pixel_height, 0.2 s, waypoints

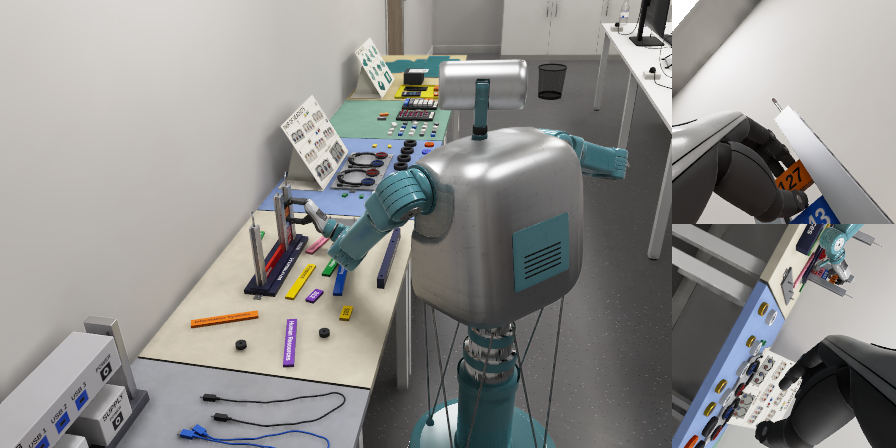R 437 873 1992, -33 32 89, -94 1 -35, 27, tips 15 17 124, 15 76 125, 7 44 74. L -213 868 1733, -96 15 25, 14 99 -5, 26, tips 14 -25 125, 21 -66 125, 4 -66 125. Base. Camera 1005, -3 47 88, 100 6 0

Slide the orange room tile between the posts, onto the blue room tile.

R472170132500500500499t500501500i501501500m500500500 L287212137499500499505t500502500i500498500m500496500 B500500500
